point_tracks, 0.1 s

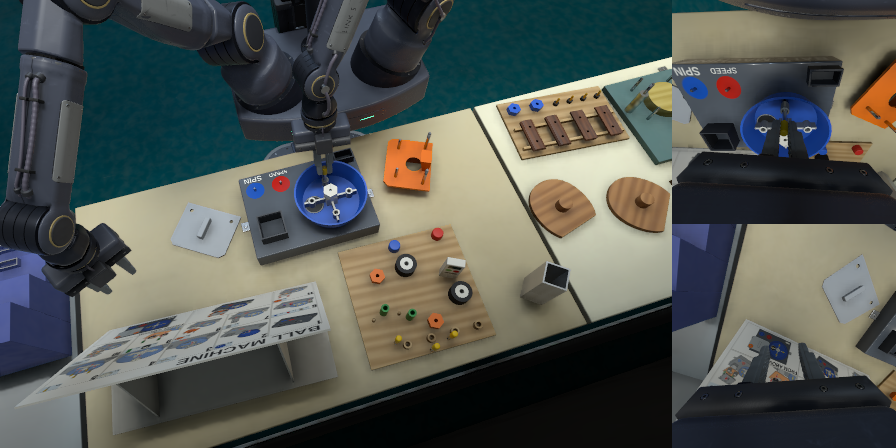R -390 95 760, 1 41 91, 71 -65 29, 41. L -26 -123 926, 5 62 78, 98 -17 7, 10. Base. Camera 913, 0 -41 -91
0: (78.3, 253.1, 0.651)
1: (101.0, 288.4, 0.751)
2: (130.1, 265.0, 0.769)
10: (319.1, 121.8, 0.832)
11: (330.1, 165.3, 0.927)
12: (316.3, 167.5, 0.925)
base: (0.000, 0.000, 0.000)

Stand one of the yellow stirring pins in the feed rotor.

0: (78.3, 253.2, 0.651)
1: (101.0, 288.4, 0.751)
2: (130.1, 265.1, 0.769)
10: (319.7, 125.4, 0.843)
11: (328.3, 168.4, 0.937)
12: (319.3, 169.9, 0.936)
